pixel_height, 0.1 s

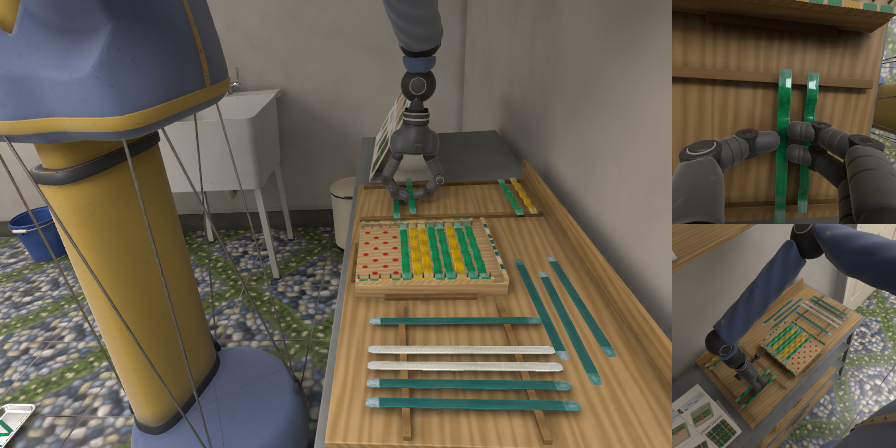R 141 466 1003, -9 99 -10, -99 -8 11, 7, tips 0 -16 159, 15 13 160, -15 13 160. Base. Camera 499, -4 46 89, 100 9 0

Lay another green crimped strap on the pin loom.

R409187065500517500493t500506497i500496498m500496498 B500500500
